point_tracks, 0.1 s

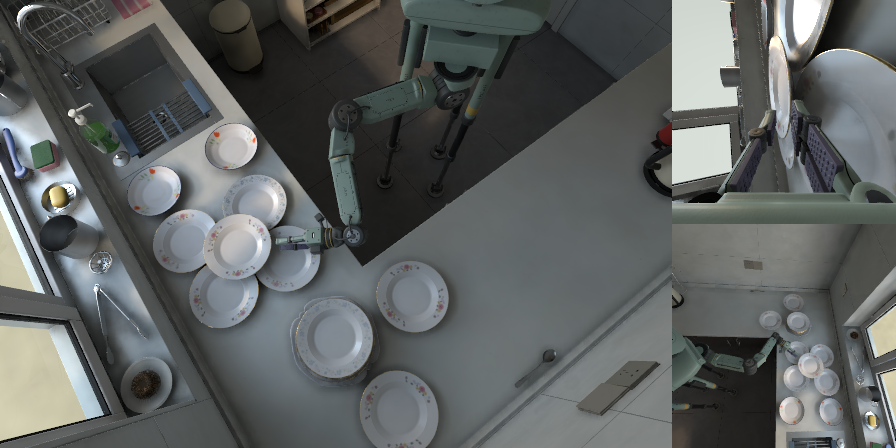R -172 62 1234, -95 11 28, 30 31 90, 19. Base. Camera 2053, -5 -32 -95
0: (316.9, 238.3, 1.200)
1: (279.9, 240.4, 1.216)
2: (285.0, 243.5, 1.252)
base: (0.000, 0.000, 0.000)

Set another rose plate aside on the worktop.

0: (314.7, 238.7, 1.204)
1: (277.8, 240.8, 1.220)
2: (283.0, 243.9, 1.256)
